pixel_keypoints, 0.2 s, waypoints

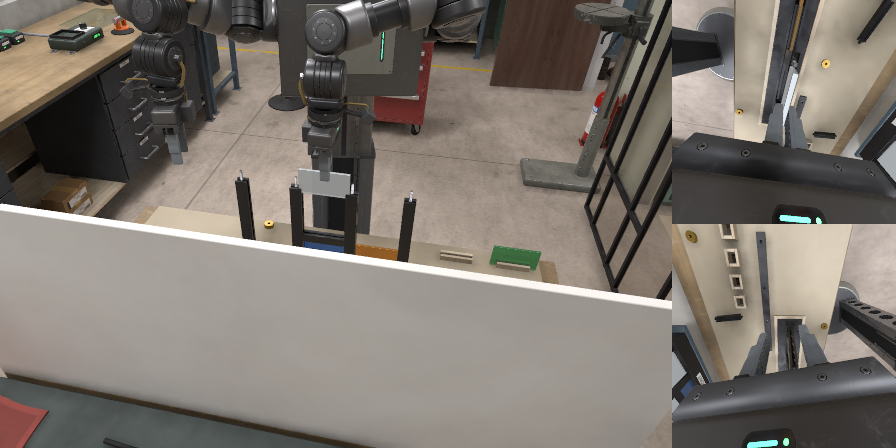R -335 -154 1061, -1 79 62, -4 -62 79, 41. L -22 -107 1048, -1 79 62, -21 60 -77, 5. Base. Camera 1722, 1 -79 -62

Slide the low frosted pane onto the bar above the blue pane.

R333314500 L489353506487432508490426503 B500500500
